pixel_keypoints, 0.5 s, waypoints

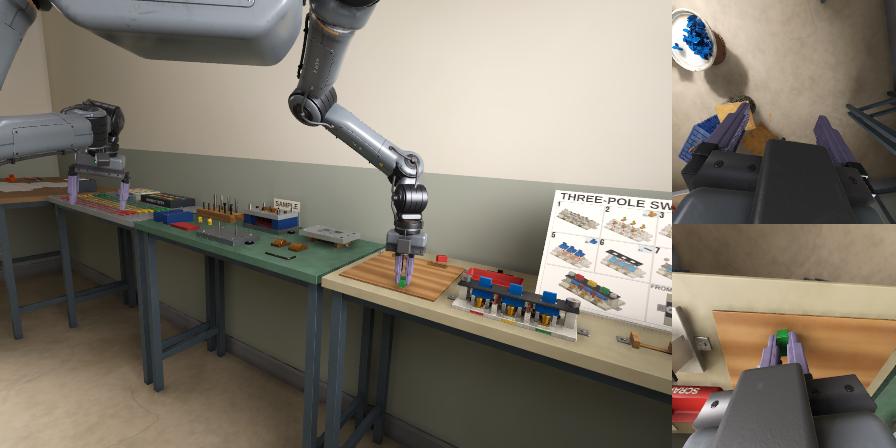R 173 140 899, -4 98 20, -94 -11 32, 14. L -598 -56 879, -26 92 29, 89 11 44, 94. Base. Camera 334, 5 -98 -21

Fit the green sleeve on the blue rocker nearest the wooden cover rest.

R576492486575562490567560483 B500500500
